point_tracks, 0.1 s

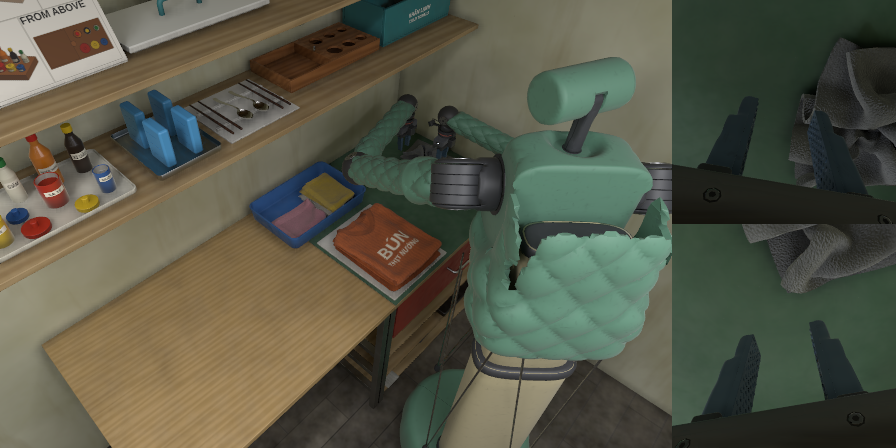R 463 -294 2168, 1 70 72, 65 -55 53, 39. L 305 -355 2224, 2 70 71, 70 -52 49, 39. Base. Camera 1440, 0 -71 -71
0: (444.4, 133.4, 2.082)
1: (436.9, 159.2, 2.152)
2: (444.0, 152.8, 2.183)
10: (404.7, 121.6, 2.138)
11: (406.7, 141.3, 2.238)
12: (398.4, 147.1, 2.209)
base: (0.000, 0.000, 0.000)

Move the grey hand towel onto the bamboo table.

0: (441.6, 137.6, 2.095)
1: (434.4, 163.1, 2.166)
2: (441.1, 156.4, 2.197)
10: (403.5, 123.7, 2.164)
11: (406.0, 142.9, 2.264)
12: (397.3, 148.6, 2.237)
